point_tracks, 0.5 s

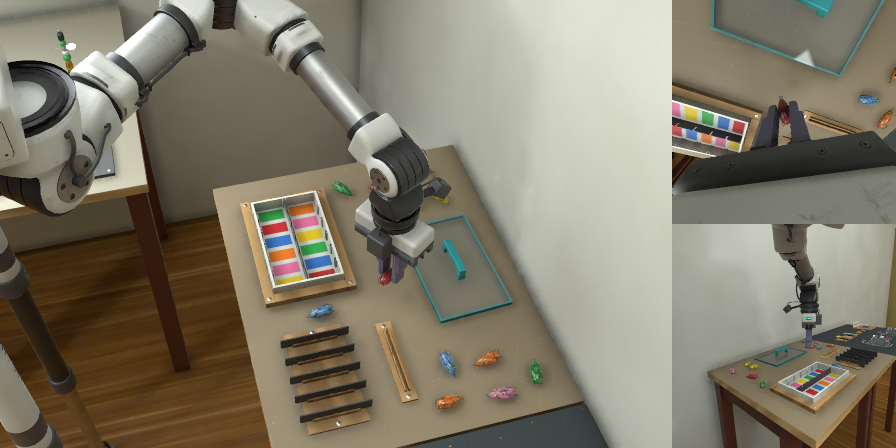R 85 71 1263, 1 65 76, 76 49 -43, 16. Base. Camera 1071, 0 -65 -76
0: (393.8, 218.0, 1.172)
1: (381.0, 263.2, 1.270)
2: (399.1, 275.0, 1.255)
base: (0.000, 0.000, 0.000)

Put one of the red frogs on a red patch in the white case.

0: (324.4, 204.9, 1.211)
1: (321.9, 247.3, 1.313)
2: (327.6, 263.3, 1.292)
